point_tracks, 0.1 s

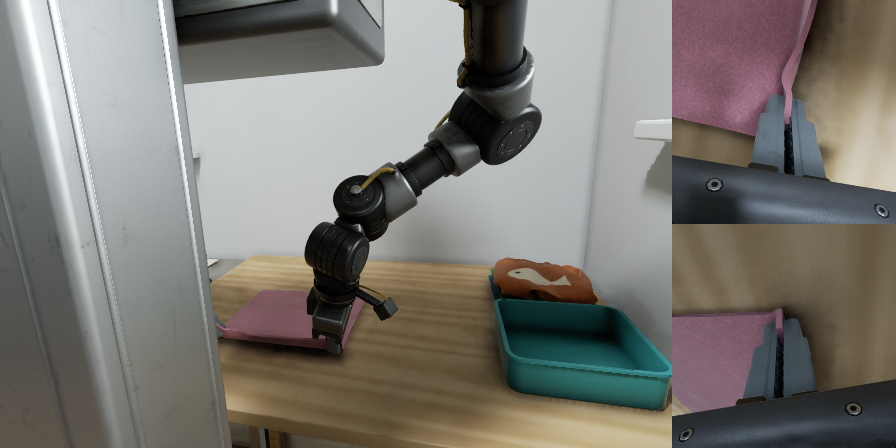R -2 210 676, -2 82 58, -25 55 -79, 3. L -230 205 746, 58 74 34, -25 56 -79, 3. Base. Camera 388, -5 -97 -24
0: (335.1, 293.9, 0.607)
1: (335.4, 337.3, 0.685)
2: (332.1, 347.6, 0.667)
10: (171.3, 286.1, 0.705)
11: (213.1, 333.2, 0.737)
12: (219.0, 324.0, 0.755)
base: (0.000, 0.000, 0.000)

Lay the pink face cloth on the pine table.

0: (335.9, 294.0, 0.605)
1: (336.8, 333.7, 0.690)
2: (331.3, 351.0, 0.660)
10: (171.3, 286.0, 0.703)
11: (210.7, 336.5, 0.730)
12: (220.3, 321.3, 0.760)
